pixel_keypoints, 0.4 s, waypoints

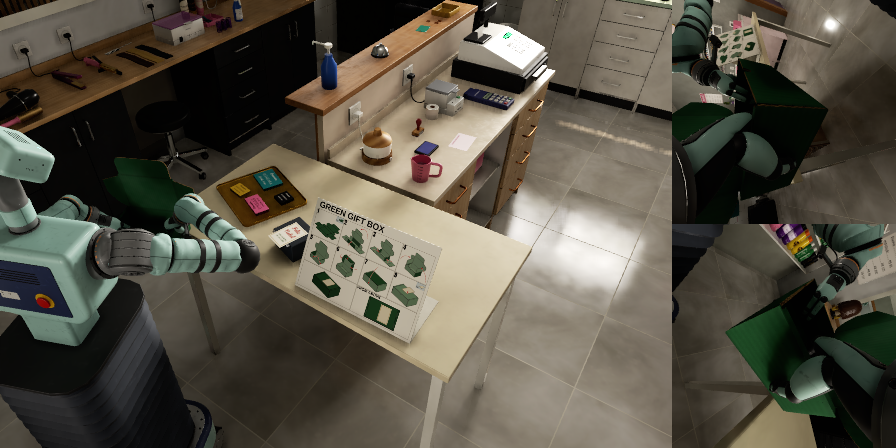R -526 38 1758, 11 50 86, -97 -12 20, 4, tips 12 31 104, 16 48 105, 3 48 105. L -735 25 1790, 9 28 96, -99 -10 12, 5, tips 11 -32 103, 17 -49 105, 4 -50 106. Base. Camera 2113, -2 -76 -65

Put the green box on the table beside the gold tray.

R331488500346516500343515499t502519492i501486494m501494498 L270494500285509499289510500t501488495i500507498m500504498 B503526473
